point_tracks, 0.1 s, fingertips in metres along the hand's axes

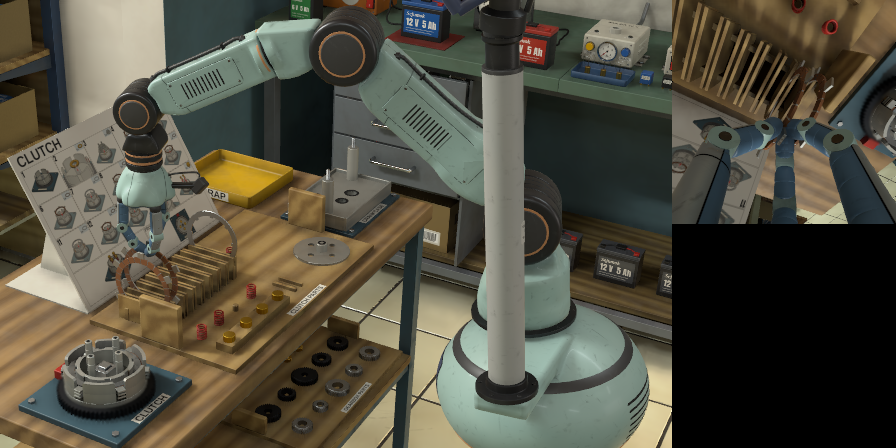R -315 38 1875, -3 89 46, -47 39 -79, 1, tips 0 -10 147, 6 5 146, -6 5 146. Base. Camera 1049, 3 -89 -46
0: (144.2, 180.7, 1.820)
1: (151.1, 243.1, 1.883)
2: (143.7, 248.1, 1.867)
3 thumb: (0.000, -0.010, 0.147)
4 index: (0.006, 0.005, 0.146)
5 middle: (-0.006, 0.005, 0.146)
base: (0.000, 0.000, 0.000)

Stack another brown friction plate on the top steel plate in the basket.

0: (143.7, 163.0, 1.805)
1: (150.7, 226.6, 1.868)
2: (143.4, 231.3, 1.852)
3 thumb: (0.000, 0.000, 0.142)
4 index: (-0.004, -0.002, 0.140)
5 middle: (0.004, -0.002, 0.140)
